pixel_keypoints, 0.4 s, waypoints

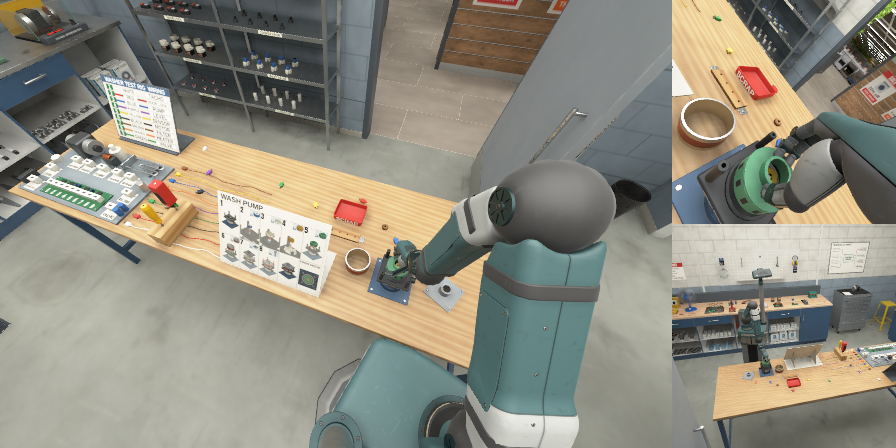R 210 129 832, 0 56 83, 3 -83 56, 32, tips 15 22 124, 24 68 125, 6 69 125. Base. Head 35 56. Camera 915, 0 -56 -83

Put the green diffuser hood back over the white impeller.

R570531506562565511561550500t501518496i499491498m500492497 B500500500 E500500
